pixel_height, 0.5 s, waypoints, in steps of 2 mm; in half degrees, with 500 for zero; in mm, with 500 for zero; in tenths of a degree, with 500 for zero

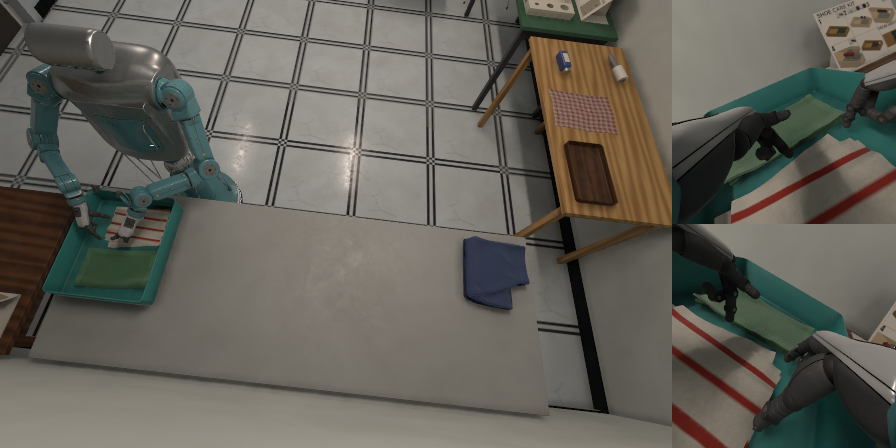R -947 1348 521, 27 96 -5, -8 -3 -100, 61, tips 16 -5 125, 16 98 126, 6 44 74. L -822 1327 477, -42 91 -4, 15 12 98, 0, tips 52 -87 90, 16 -54 126, 6 -44 75. Base. Camera 2195, 6 92 38, 100 -6 0

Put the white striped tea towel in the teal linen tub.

R103227419502501500486t499511500i499487500m499500501 Lt479541490i495505498m500500500
